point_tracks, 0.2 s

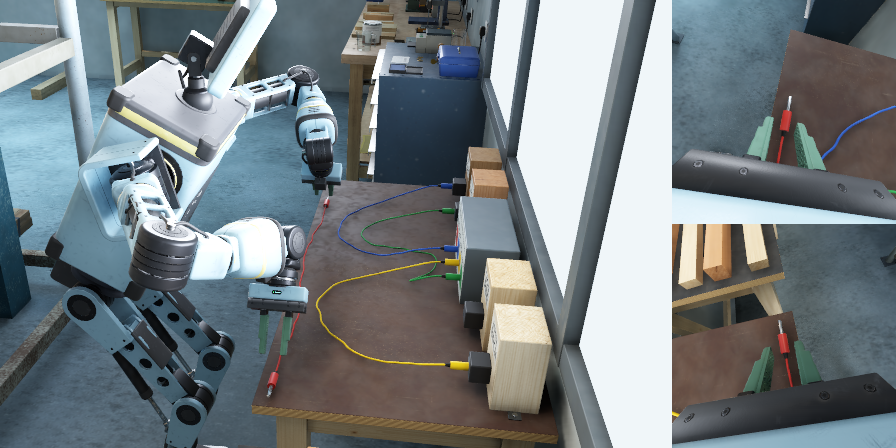R -122 241 1336, -8 98 -20, -99 -7 9, 30. L -36 -97 2030, 5 47 88, 99 7 -9, 30. Base. Camera 879, 2 -89 -45
0: (278.4, 285.8, 1.360)
1: (285.0, 348.6, 1.333)
2: (259.5, 346.4, 1.338)
10: (320.3, 167.7, 1.924)
11: (331.4, 190.5, 2.028)
12: (314.4, 189.3, 2.032)
base: (0.000, 0.000, 0.000)

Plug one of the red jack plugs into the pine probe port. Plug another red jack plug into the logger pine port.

0: (279.0, 299.0, 1.360)
1: (285.9, 361.9, 1.333)
2: (260.4, 359.9, 1.338)
10: (322.1, 173.8, 1.938)
11: (333.0, 195.2, 2.043)
12: (316.1, 193.9, 2.047)
